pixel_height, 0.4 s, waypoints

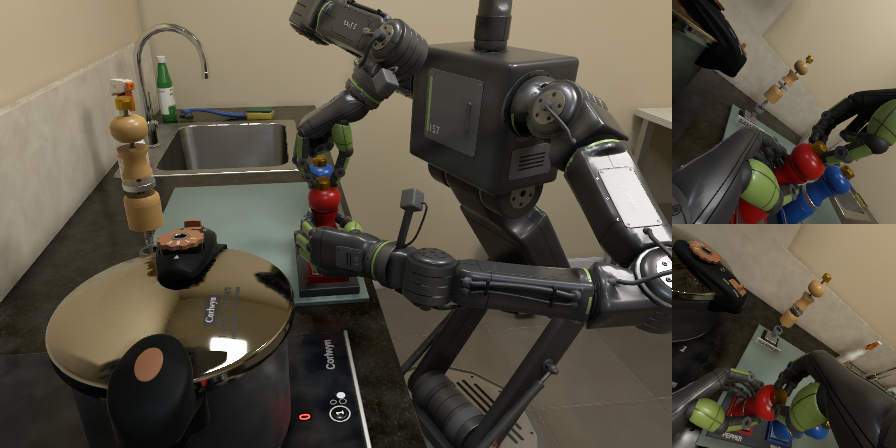R -21 290 752, -2 100 2, -100 -2 6, 15, tips 14 31 124, 24 61 125, 6 59 125, -10 43 56, -22 42 51. L -19 359 743, -20 8 98, 98 1 20, 27, tips 16 -25 124, 21 -66 125, 4 -66 125, -13 -71 122, -27 -64 110. Base. Camera 487, 0 44 90, 100 0 0

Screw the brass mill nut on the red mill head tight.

R322176199500514501485t503519494i498491497m499492496r500500500l500500500 L325220127500500499485t501470490i500521492m500510497r500505499l497502500 B500500500
